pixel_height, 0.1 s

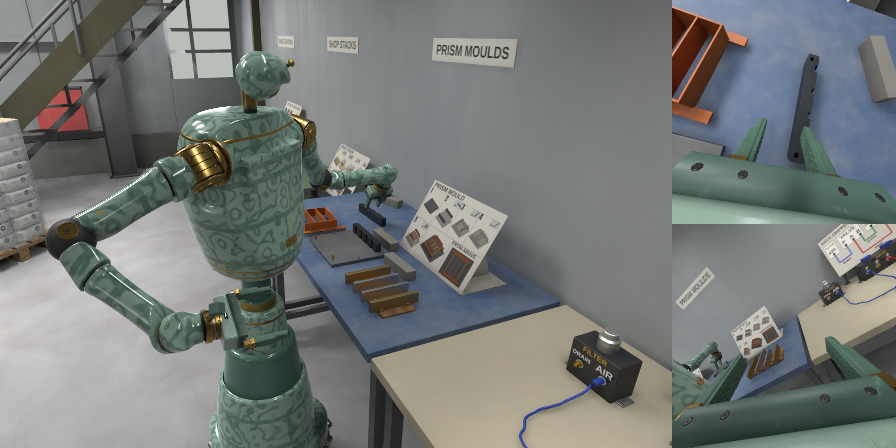R -140 568 841, 89 7 45, 39 39 -84, 110. L 163 709 1896, -24 83 50, 90 1 43, 48. Base. Camera 807, 0 39 92, 100 0 0

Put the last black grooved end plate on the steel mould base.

R272311240 L371204099500500500500 B495530501
